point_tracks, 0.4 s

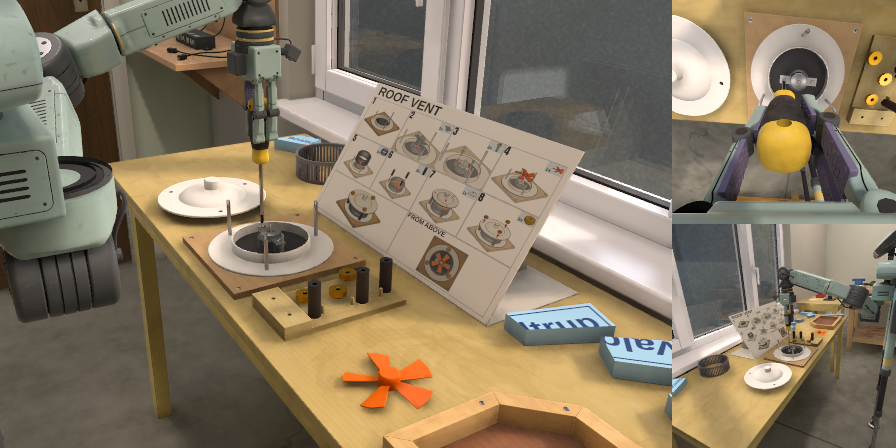R -137 -169 1214, -1 92 40, 57 33 -75, 35. Base. Camera 568, 1 -92 -40
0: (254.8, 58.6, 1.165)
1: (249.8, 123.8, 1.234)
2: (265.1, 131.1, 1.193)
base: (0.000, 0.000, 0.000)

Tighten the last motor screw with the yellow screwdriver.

0: (255.9, 59.5, 1.166)
1: (245.6, 127.8, 1.216)
2: (271.3, 128.6, 1.212)
